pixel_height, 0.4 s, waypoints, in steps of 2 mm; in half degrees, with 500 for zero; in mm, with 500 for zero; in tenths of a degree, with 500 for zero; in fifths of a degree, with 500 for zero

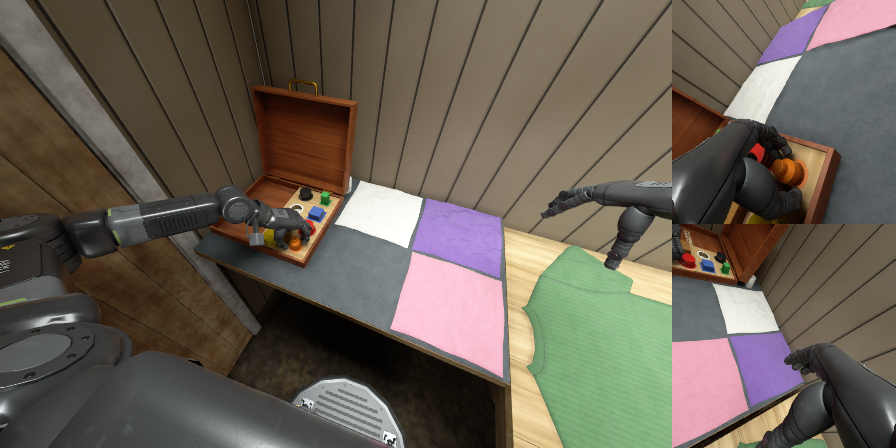R 425 328 259, 0 100 0, -29 0 96, 96, tips 15 -12 123, 21 106 124, 4 106 125, -13 107 122, -28 104 102. L -124 559 418, 3 100 1, -89 3 -45, 42, tips 15 -19 124, 24 -76 125, 7 -75 125, -10 -41 65, -21 -40 59. Base. Head 18 48. Camera 1429, 0 75 66, 100 0 0

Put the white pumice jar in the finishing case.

R578234551500500500500t500500500i500500500r500500500 L293239442500500500499t500500500i500500500m500500500r500500500l500500500 B500500500
